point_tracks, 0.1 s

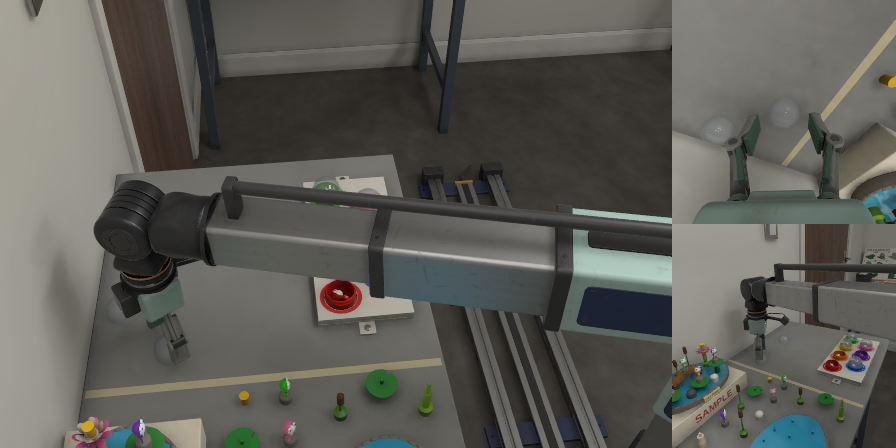R -233 155 1000, 1 70 71, 59 58 -57, 62. Base. Camera 861, 0 -70 -72
0: (149.9, 279.0, 0.914)
1: (153.1, 315.8, 1.024)
2: (180.1, 355.4, 0.977)
base: (0.000, 0.000, 0.000)

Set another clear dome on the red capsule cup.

0: (153.8, 289.6, 0.929)
1: (156.4, 324.7, 1.039)
2: (183.2, 364.1, 0.992)
